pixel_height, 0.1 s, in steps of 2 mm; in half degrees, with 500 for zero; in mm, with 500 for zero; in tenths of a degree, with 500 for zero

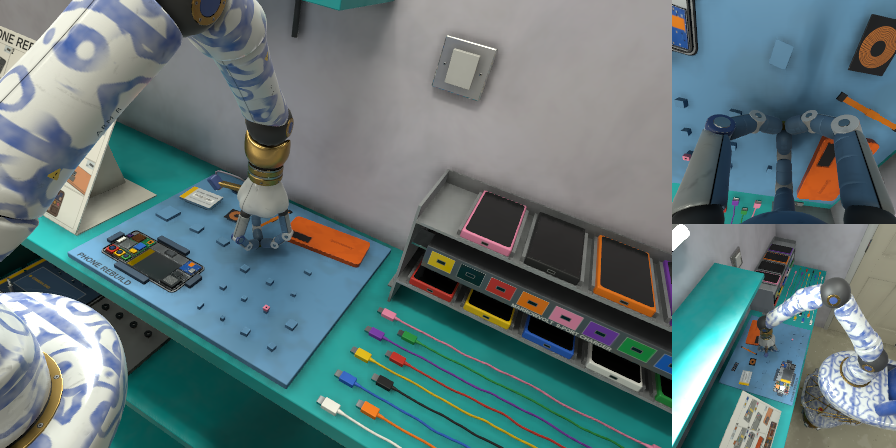R -57 545 676, 0 100 1, 66 -1 75, 5, tips 0 -11 133, 9 5 133, -9 5 133. Base. Camera 1375, 10 57 82, 99 -17 0

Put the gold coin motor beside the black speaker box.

R238248417499462501495t500502499i497498498m503498498 B500500500
